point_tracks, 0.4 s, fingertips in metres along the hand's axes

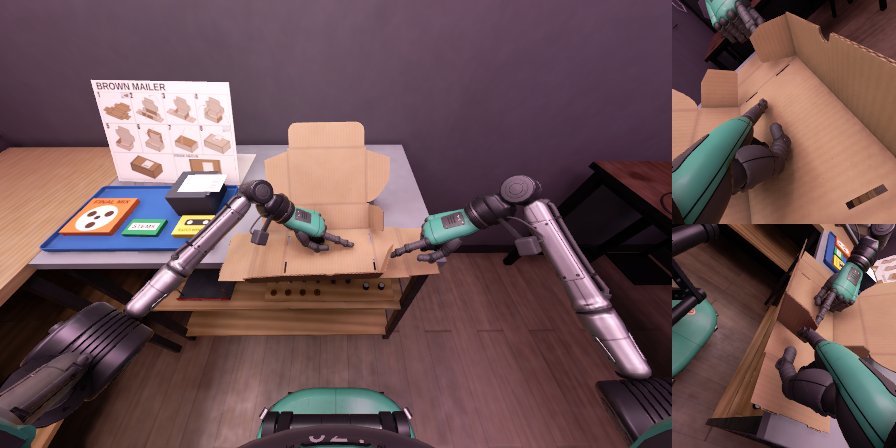R 229 81 535, 7 67 74, -99 -2 11, 0, tips 38 83 86, 26 143 98, 6 36 72, -9 33 67, -19 34 62. L -63 67 610, 0 65 76, -100 3 -3, 0, tips 36 -83 86, 28 -149 90, 7 -35 74, -9 -33 67, -20 -34 62. Base. Head 0 41. Camera 1285, 0 -66 -75
0: (446.2, 223.5, 0.446)
1: (435.4, 257.1, 0.534)
2: (426.7, 256.7, 0.536)
3 thumb: (0.038, 0.083, 0.086)
4 index: (0.026, 0.143, 0.098)
5 middle: (0.006, 0.036, 0.072)
6 ring: (-0.009, 0.033, 0.067)
7 little: (-0.019, 0.034, 0.062)
10: (307.9, 218.5, 0.518)
11: (308.3, 247.8, 0.610)
12: (315.7, 247.5, 0.610)
13 thumb: (0.036, -0.083, 0.086)
14 index: (0.028, -0.149, 0.090)
15 middle: (0.007, -0.035, 0.074)
16 ring: (-0.009, -0.033, 0.067)
17 little: (-0.020, -0.034, 0.062)
base: (0.000, 0.000, 0.000)
head: (-0.001, 0.718)

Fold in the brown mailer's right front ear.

0: (416.2, 225.0, 0.448)
1: (410.3, 258.2, 0.536)
2: (401.7, 257.8, 0.539)
4 index: (0.026, 0.146, 0.093)
5 middle: (0.006, 0.035, 0.073)
6 ring: (-0.010, 0.033, 0.068)
7 little: (-0.018, 0.034, 0.062)
10: (309.3, 220.8, 0.526)
11: (308.5, 249.8, 0.616)
12: (315.8, 249.6, 0.617)
13 thumb: (0.034, -0.079, 0.086)
14 index: (0.027, -0.146, 0.094)
15 middle: (0.005, -0.039, 0.073)
base: (0.000, 0.000, -0.001)
